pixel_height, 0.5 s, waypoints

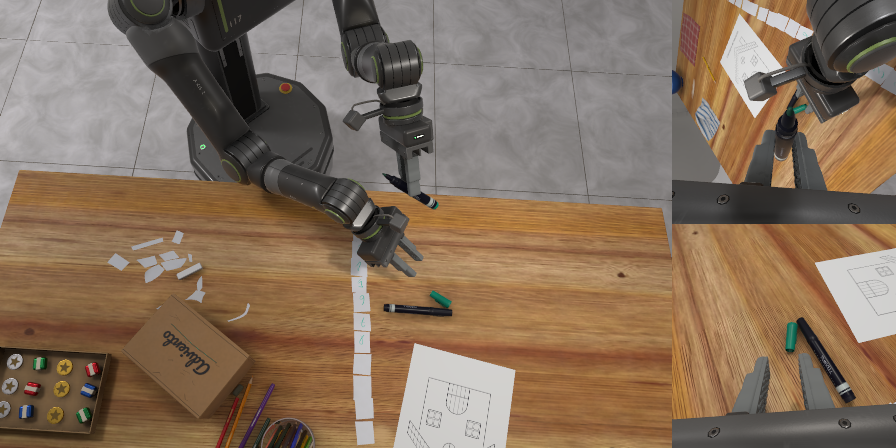R 166 974 300, 67 65 -36, -44 -5 -90, 27. L 141 802 389, 18 75 -64, -29 66 69, 16. Camera 1070, 1 93 37, 100 -1 0

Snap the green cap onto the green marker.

R425274071506519499500 L417181289500496489484
